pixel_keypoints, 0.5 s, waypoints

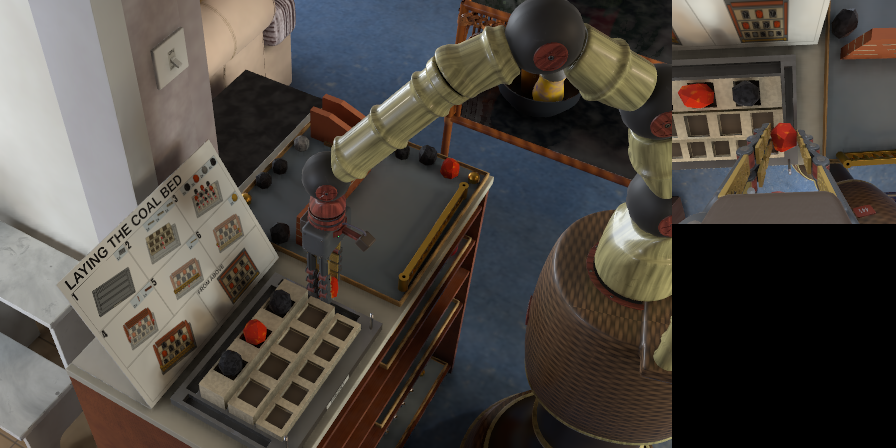R -16 109 1611, 0 68 74, 51 -63 58, 40. Base. Camera 1369, 1 -68 -73

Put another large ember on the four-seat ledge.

R474556498468632500481604497 B501500501
